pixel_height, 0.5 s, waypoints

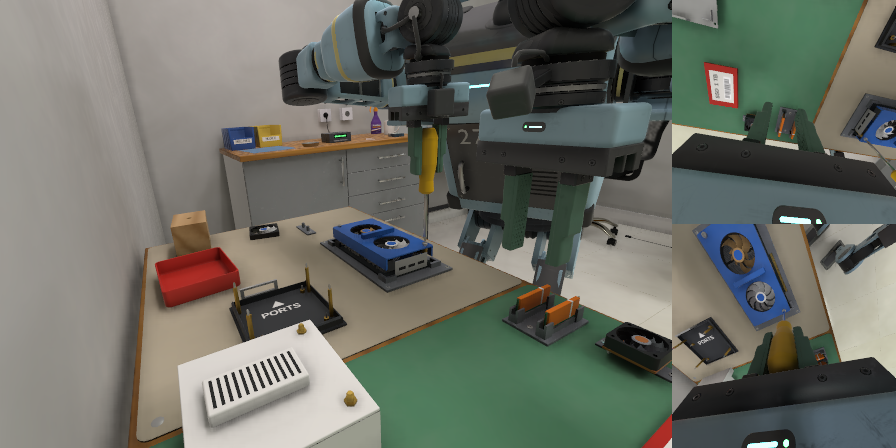R 140 91 538, 0 100 2, 96 -1 27, 27. L 179 128 289, -1 100 0, -45 -1 89, 33. Base. Camera 274, -2 32 95, 100 6 0

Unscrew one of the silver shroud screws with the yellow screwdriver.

R425164183501625501473 L534242146 B500500500
